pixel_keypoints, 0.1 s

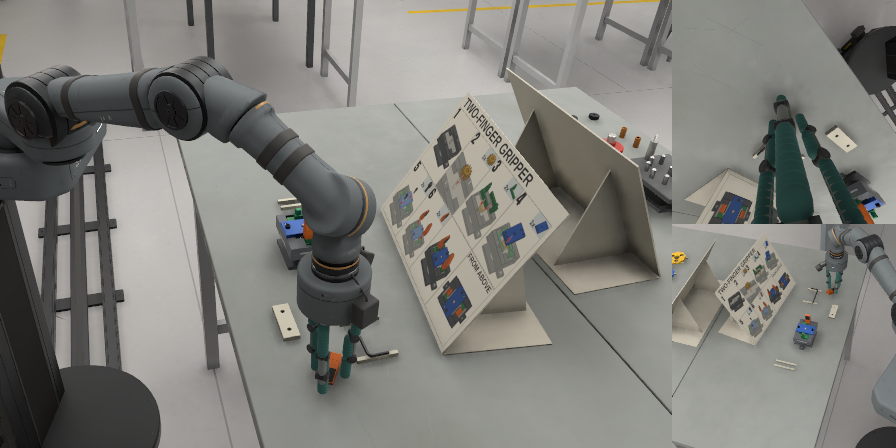R -12 221 1001, -5 82 57, -97 9 -22, 38. Base. Camera 777, 6 -82 -57

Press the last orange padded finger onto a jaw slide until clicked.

R494635505510719505473728505 B500500500
